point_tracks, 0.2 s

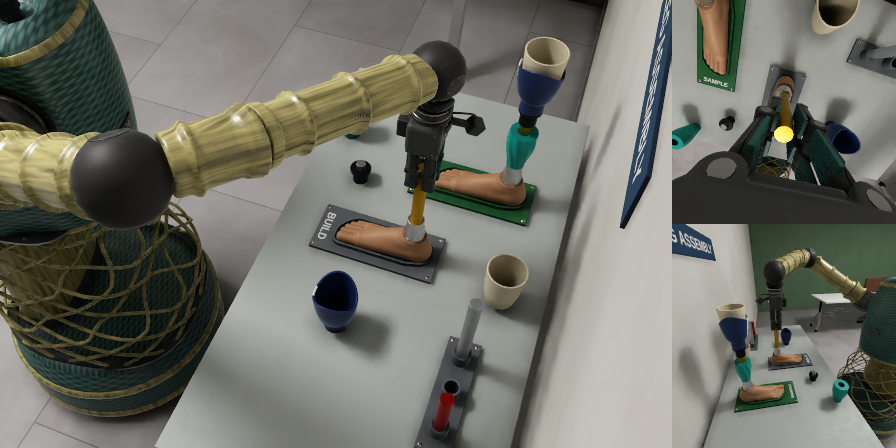R 147 -83 1256, 0 60 80, -37 74 -56, 18. Base. Camera 1192, 0 -60 -80
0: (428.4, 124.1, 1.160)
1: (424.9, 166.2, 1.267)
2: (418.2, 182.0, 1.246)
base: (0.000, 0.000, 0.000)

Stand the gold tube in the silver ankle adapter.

0: (427.2, 127.4, 1.168)
1: (422.4, 172.8, 1.269)
2: (418.9, 181.1, 1.258)
